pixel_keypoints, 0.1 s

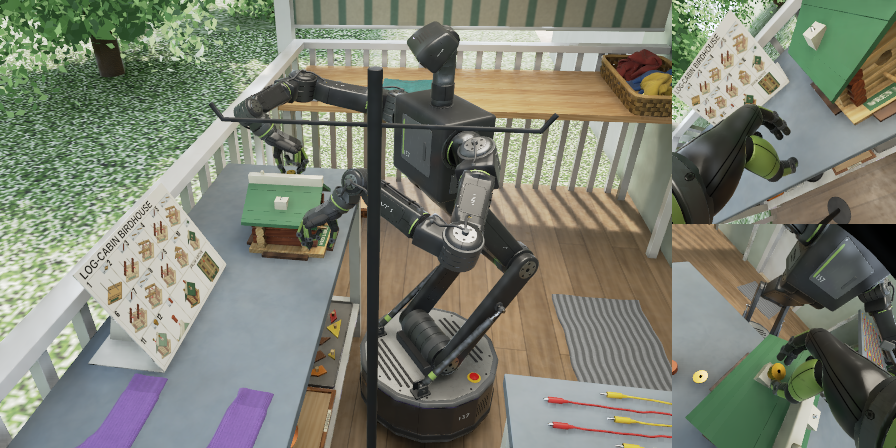R -137 -166 1670, 4 85 52, 100 -7 3, 32, tips 15 24 124, 24 70 126, 7 70 126, -10 40 66, -21 39 59. L -43 52 1459, 2 87 50, 99 7 -16, 37, tips 15 -21 124, 24 -73 125, 7 -73 125, -10 -40 66, -21 -39 60. Base. Camera 942, -3 -85 -53

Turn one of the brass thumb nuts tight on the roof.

R451364502445423495463415509t500500500i500501500r500500500l501500500 L481468500492529501473526500t500500500i500500500r500500499l500500500 B500500500
